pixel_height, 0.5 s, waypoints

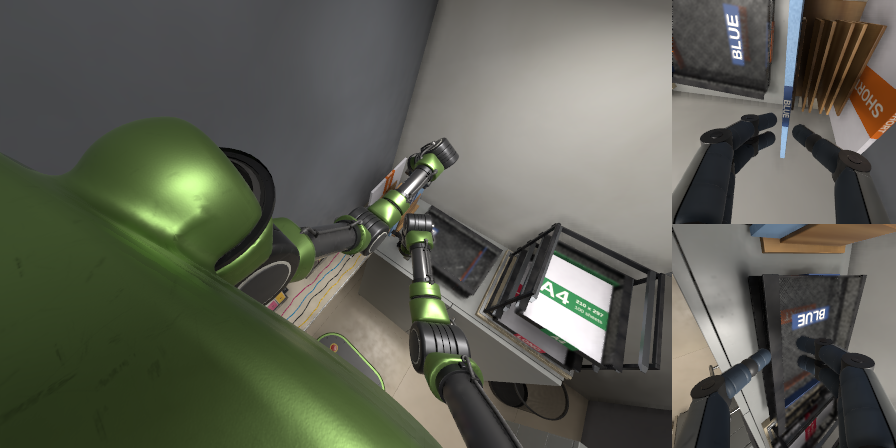R 323 810 414, 48 80 35, 53 -59 61, 28, tips 0 -23 145, 12 22 147, -12 22 147. L 336 668 639, 31 93 21, -74 10 67, 17, tips 0 18 145, 12 -16 146, -12 -16 146. Base. Camera 939, 0 84 55, 100 0 0

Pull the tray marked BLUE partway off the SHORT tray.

R414248113500500500501t500499500i500502499m500500499 L417183255500500500499t500500500i500500500m500499500 B500500500
